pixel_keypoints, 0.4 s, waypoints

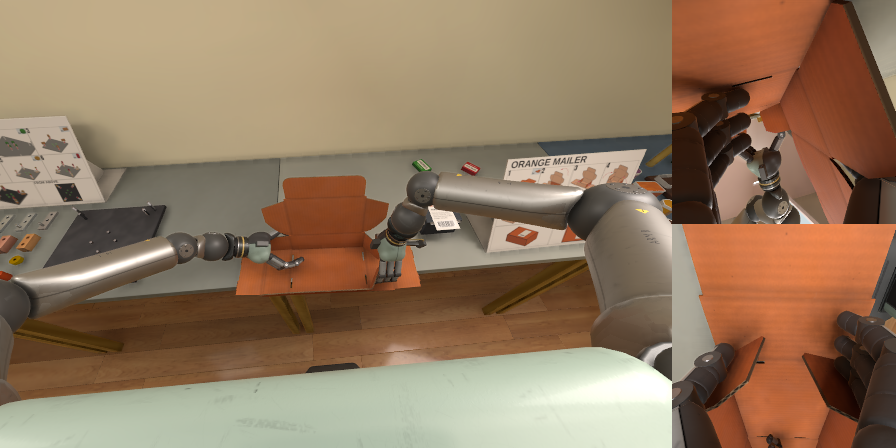R 135 117 752, -13 56 81, 14 82 -55, 91, tips 0 -55 145, 23 54 147, 0 54 147, -23 55 146. L -127 76 765, 85 7 53, -9 -96 28, 60, tips 0 40 145, 23 -38 146, 0 -38 147, -23 -38 147. Base. Head -5 54. Camera 713, 0 -58 -81

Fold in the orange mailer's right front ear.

R529529503516534505528586499t500500500i500500500m500500500r500497501 L421540512458524510459557515t500499500i500478501m500501500r500501500 B500500500
